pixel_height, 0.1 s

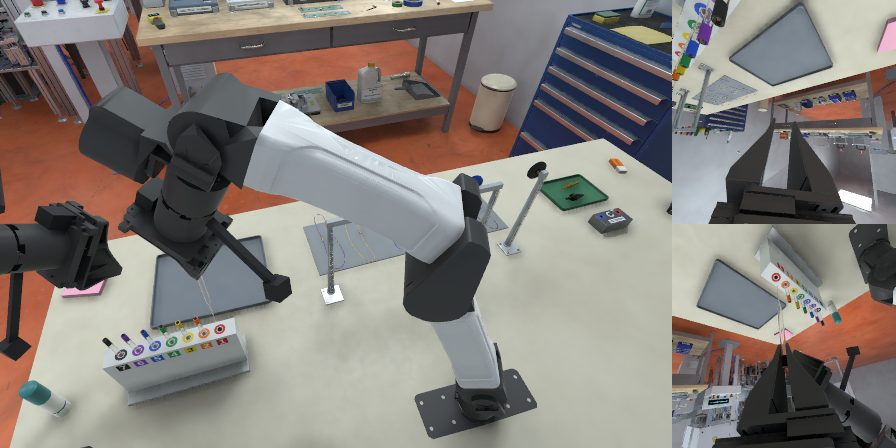R -183 383 284, -50 85 17, -34 -2 -94, 6. L -346 436 330, 31 68 67, -87 -9 49, 22. Camera 647, 0 72 70, 100 0 0

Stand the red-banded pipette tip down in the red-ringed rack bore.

R196275262501501498499 L108267211
